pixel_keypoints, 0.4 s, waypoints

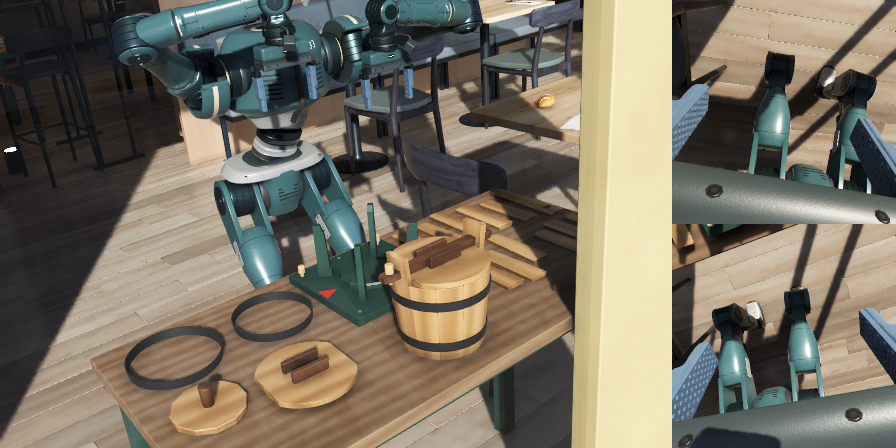R -102 -268 1579, 11 91 41, -86 29 -42, 110. L 130 -308 1802, 11 91 40, -86 29 -43, 110. Base. Camera 756, -11 -91 -41

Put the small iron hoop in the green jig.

R444230499478304499425324499 L548240499529321499573304499 B565460515
